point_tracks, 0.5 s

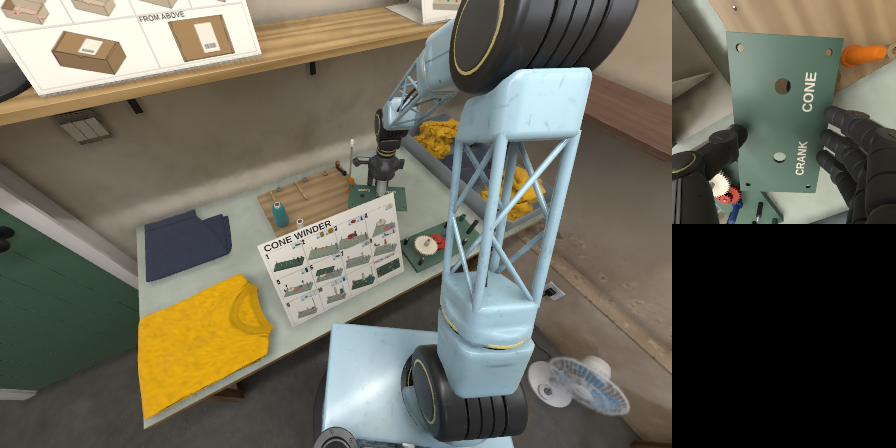R 157 -119 929, 0 59 80, 9 -80 59, 86, tips 0 -56 176, 30 53 178, 0 53 178, -30 54 178. Base. Camera 1595, 0 -59 -81
0: (382.0, 165.9, 0.832)
1: (377.3, 201.7, 0.897)
2: (377.0, 181.0, 0.960)
3: (0.000, -0.056, 0.176)
4: (0.030, 0.053, 0.178)
5: (0.000, 0.053, 0.178)
6: (-0.030, 0.054, 0.178)
base: (0.000, 0.000, 0.000)

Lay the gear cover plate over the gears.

0: (386.3, 166.6, 0.827)
1: (378.4, 200.6, 0.898)
2: (383.4, 183.4, 0.950)
3: (0.000, -0.036, 0.174)
4: (0.030, 0.043, 0.177)
5: (0.000, 0.043, 0.177)
6: (-0.030, 0.043, 0.177)
